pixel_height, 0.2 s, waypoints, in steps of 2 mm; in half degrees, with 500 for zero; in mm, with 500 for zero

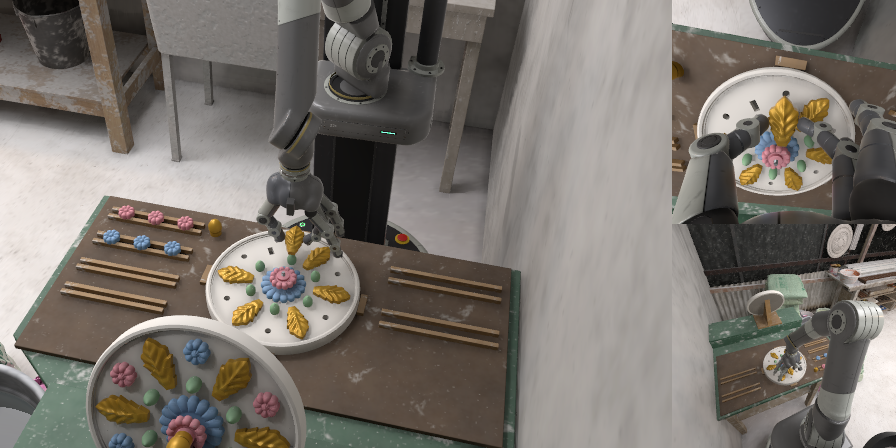R -40 1098 1067, 0 100 1, 99 0 -10, 37, tips 0 -32 176, 30 94 176, 0 28 178, -30 95 177. Camera 1959, 3 70 71, 100 -4 0

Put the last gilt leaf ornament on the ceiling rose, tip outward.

R271233427500455500485t500509497i500500500m500486496r500500500
